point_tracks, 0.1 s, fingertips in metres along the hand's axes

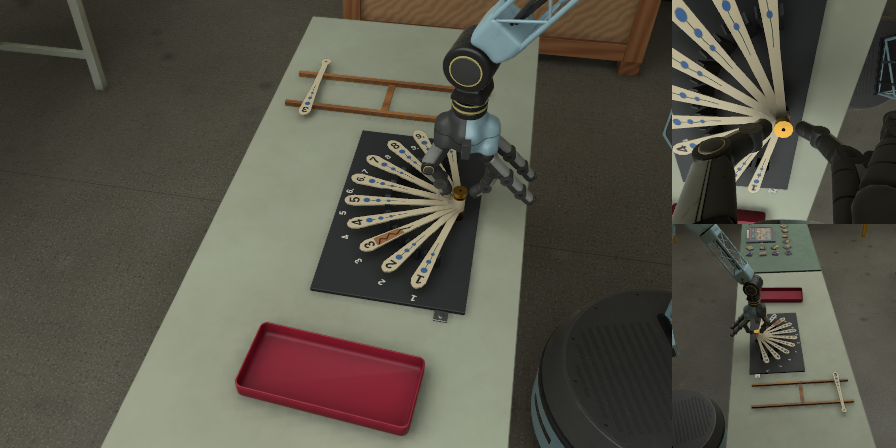R 232 -70 1363, 4 70 71, 99 8 -14, 31, tips 0 -28 175, 30 124 157, 0 26 178, -30 122 160. Camera 1008, -4 -70 -71
0: (465.5, 134.7, 1.277)
1: (446.3, 184.3, 1.367)
2: (474.0, 186.3, 1.360)
3 thumb: (0.000, -0.028, 0.175)
4 index: (0.030, 0.124, 0.157)
5 middle: (0.000, 0.026, 0.178)
6 ring: (-0.030, 0.122, 0.160)

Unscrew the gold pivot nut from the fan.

0: (465.5, 135.4, 1.278)
1: (448.8, 185.2, 1.366)
2: (471.5, 186.8, 1.360)
3 thumb: (0.000, -0.024, 0.176)
5 middle: (0.000, 0.020, 0.178)
6 ring: (-0.030, 0.125, 0.157)
